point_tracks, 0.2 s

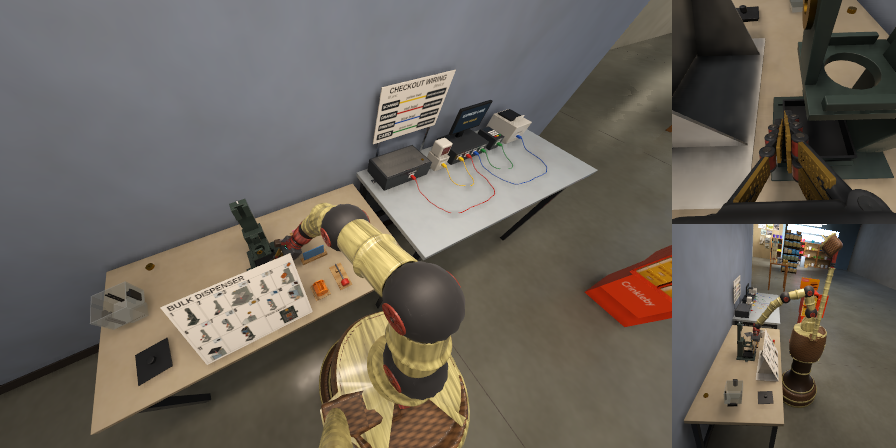R -291 199 1002, -66 65 36, -45 -74 50, 2. Base. Camera 1715, 0 -58 -82
0: (285.6, 251.2, 0.958)
1: (270.7, 269.5, 0.996)
2: (269.2, 265.5, 1.007)
base: (0.000, 0.000, 0.000)

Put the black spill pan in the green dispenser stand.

0: (285.6, 251.1, 0.958)
1: (271.3, 270.9, 0.993)
2: (268.7, 264.0, 1.011)
